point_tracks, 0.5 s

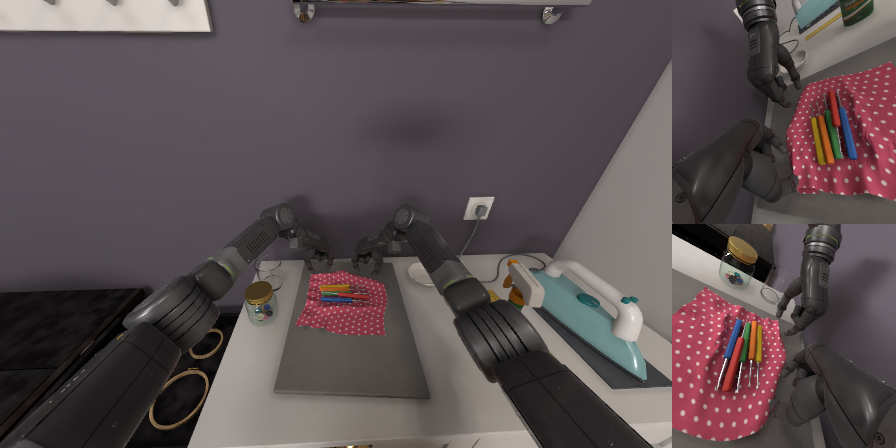R 93 145 701, 0 87 50, -91 -20 36, 22, tips 15 21 124, 15 73 126, 7 44 74, -10 40 66, -22 39 60. L -50 140 714, 1 87 49, -91 21 -35, 21, tips 15 -22 124, 15 -73 126, 6 -43 74, -10 -40 66, -21 -40 59. Base. Camera 745, 0 -87 -49
0: (367.3, 237.3, 0.642)
1: (371.3, 271.3, 0.694)
2: (358.3, 267.5, 0.709)
3: (0.015, 0.021, 0.124)
4: (0.015, 0.073, 0.126)
5: (0.007, 0.044, 0.074)
6: (-0.010, 0.040, 0.066)
7: (-0.022, 0.039, 0.060)
10: (317.4, 235.0, 0.655)
11: (313.1, 268.6, 0.707)
12: (325.3, 265.0, 0.721)
13: (0.015, -0.022, 0.124)
14: (0.015, -0.073, 0.126)
15: (0.006, -0.043, 0.074)
16: (-0.010, -0.040, 0.066)
17: (-0.021, -0.040, 0.059)
base: (0.000, 0.000, 0.000)

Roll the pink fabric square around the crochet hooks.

0: (366.6, 246.6, 0.660)
1: (370.5, 279.3, 0.711)
2: (357.8, 275.5, 0.726)
5: (0.007, 0.044, 0.073)
6: (-0.010, 0.040, 0.065)
7: (-0.021, 0.039, 0.059)
10: (317.9, 244.1, 0.671)
11: (313.3, 276.1, 0.724)
12: (325.3, 272.5, 0.738)
13: (0.015, -0.021, 0.124)
14: (0.015, -0.072, 0.126)
15: (0.006, -0.043, 0.075)
16: (-0.010, -0.040, 0.065)
